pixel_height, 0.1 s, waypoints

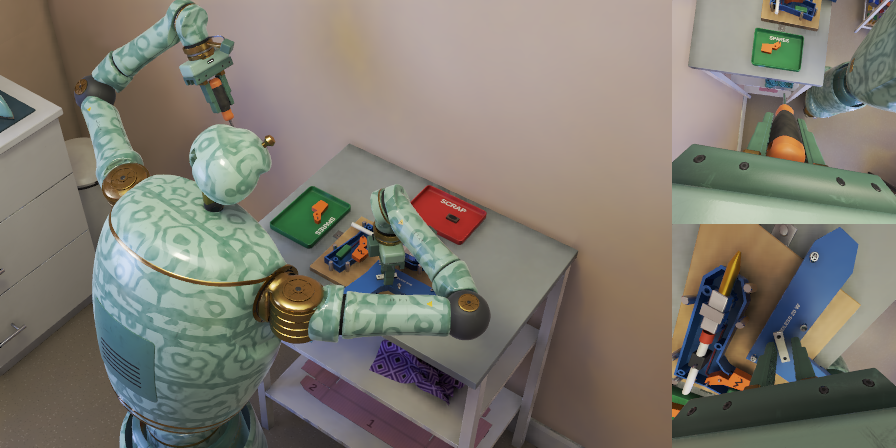R 108 1469 1332, 0 100 0, 15 0 -99, 22. L -267 1258 1672, 32 90 -29, -67 0 -74, 31. Base. Camera 1514, 0 70 71, 100 0 0

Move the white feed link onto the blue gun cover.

R386264065500490500500 L222103256500500500469 B500500499
